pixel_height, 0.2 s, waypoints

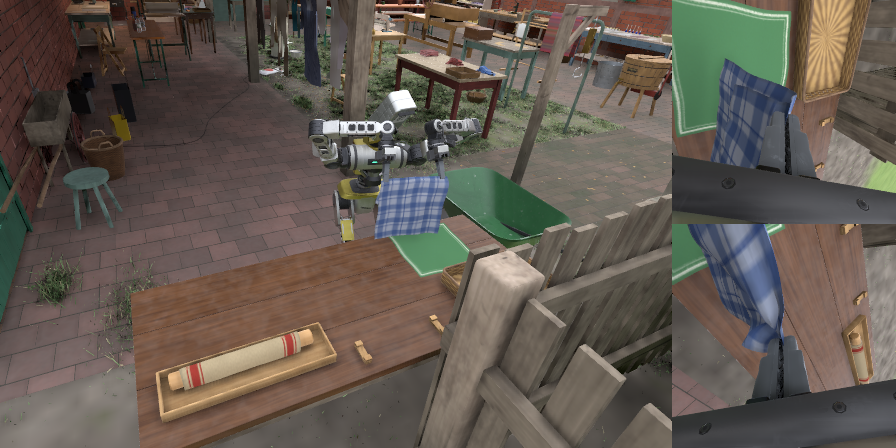R 240 759 1495, 0 83 -56, 16 -56 -81, 3. L 483 758 1543, 21 82 -53, 16 -56 -81, 2. Base. Camera 1079, 3 55 83, 100 -5 0

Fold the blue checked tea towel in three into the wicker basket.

R384178320500500500498 L441175321500500500498 B500500554
